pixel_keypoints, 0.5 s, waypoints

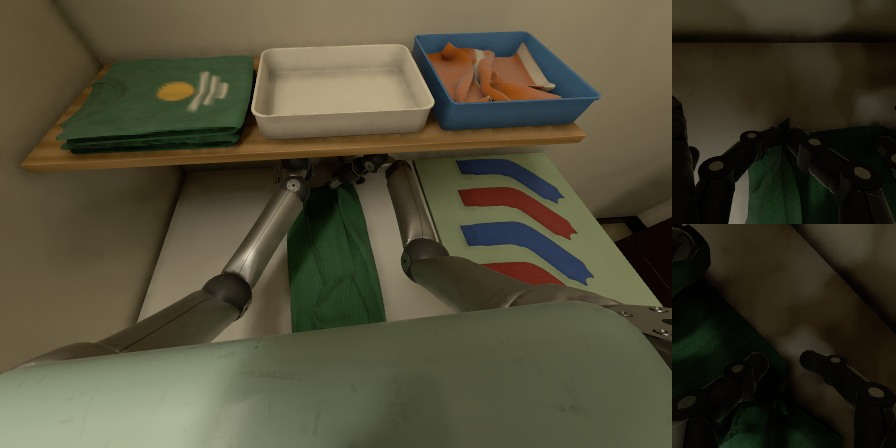R -15 -168 876, -57 9 82, 47 -78 41, 24, tips 0 -22 145, 23 102 129, 0 20 146, -23 102 129. L -129 -169 826, -11 -4 99, 99 1 11, 0, tips 0 10 146, 23 -85 143, 0 -7 148, -23 -77 145. Base. Head -6 59. Camera 1458, 0 -52 -86

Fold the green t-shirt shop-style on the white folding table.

R517415463495435475505421477t500499500i500500500m500501500r500500500 L464419508t500465476i500496497m500548459r500500500 B500500500
